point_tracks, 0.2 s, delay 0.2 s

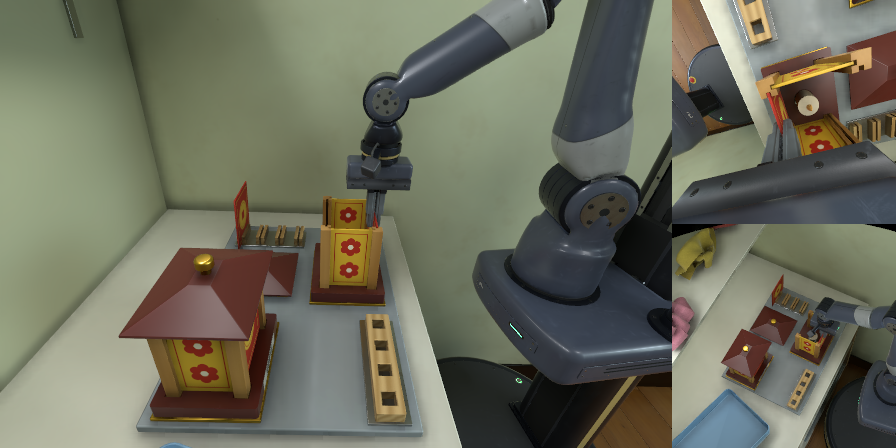R 72 -8 653, -3 86 51, -100 -2 -2, 2. Base. Camera 477, 4 -86 -50
0: (378.5, 158.9, 0.592)
1: (378.1, 218.8, 0.653)
2: (366.6, 218.5, 0.653)
base: (0.000, 0.000, 0.000)

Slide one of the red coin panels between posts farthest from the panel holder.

0: (378.1, 160.8, 0.593)
1: (377.2, 220.3, 0.655)
2: (366.8, 220.1, 0.654)
